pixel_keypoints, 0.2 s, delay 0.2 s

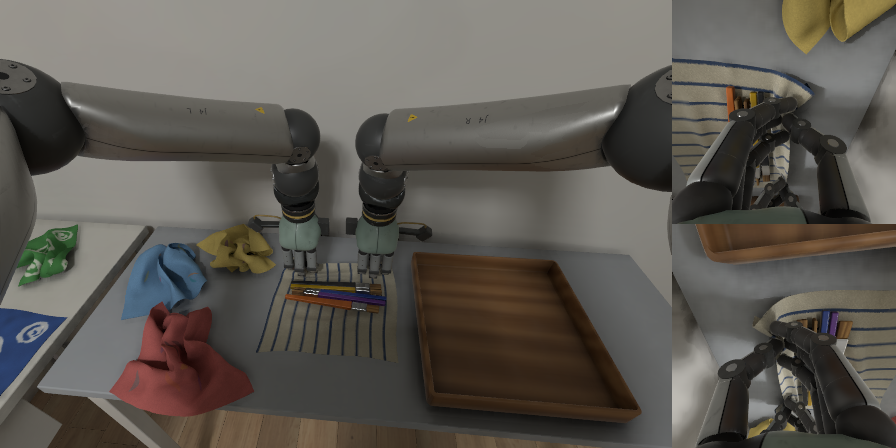R 77 90 676, 1 71 70, -9 70 -71, 0, tips 0 -10 145, 23 -6 144, 0 6 149, -23 -3 144. L -66 84 688, 0 71 70, 10 -70 71, 0, tips 0 7 145, 23 5 143, 0 -10 147, -23 1 144. Base. Camera 550, 0 -76 -66

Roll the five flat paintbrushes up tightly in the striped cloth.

R541511471536563479536576480t500513494i500500500m500488495r500499499 L462506470468558479466570479t500487493i500500500m500509497r500500500 B500500500
